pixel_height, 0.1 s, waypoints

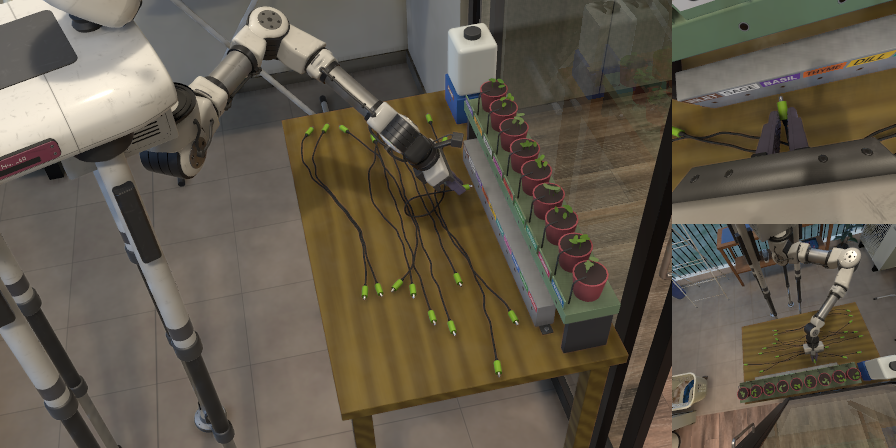R 154 1296 1344, 56 82 9, 17 -1 -99, 12. Base. Camera 1335, -7 72 69, 100 10 0

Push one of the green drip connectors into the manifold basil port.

R461185041500500500488 B501500500
